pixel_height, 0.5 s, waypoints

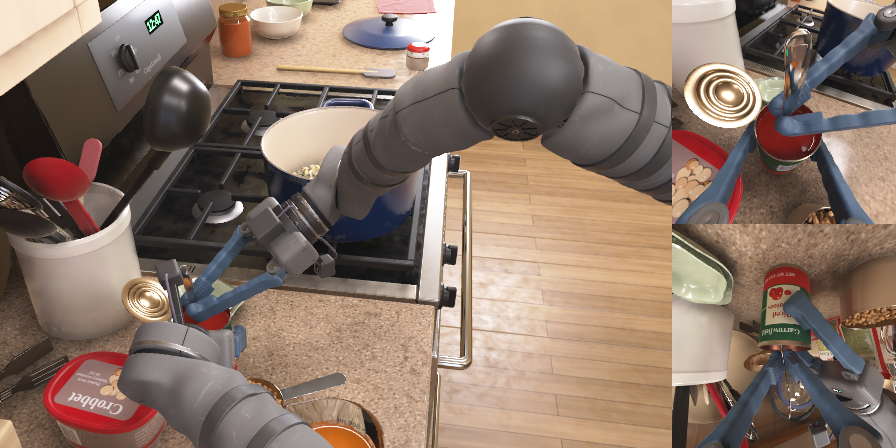R -178 578 658, -78 50 -37, 51 17 -84, 1. L -174 641 662, -5 62 79, 100 0 7, 73. Camera 708, 0 57 82, 100 0 0

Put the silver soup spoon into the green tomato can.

R197310122500500500499 L204340067500500500497
